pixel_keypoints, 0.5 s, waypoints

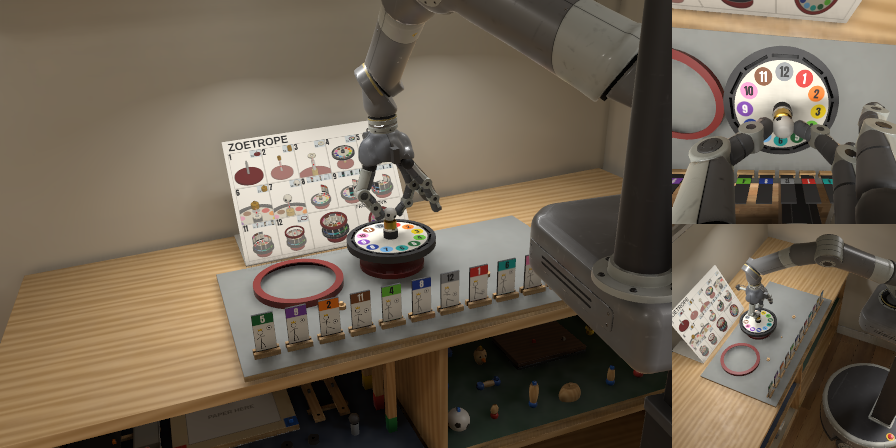R 116 -34 1326, 11 91 41, 95 -22 23, 23, tips 0 -25 176, 30 103 173, 0 21 177, -30 95 176. Base. Camera 1414, -7 -91 -40

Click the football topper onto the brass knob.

R548395500542478499563471500t500497500i500496502m500502500r500501500 B500500500
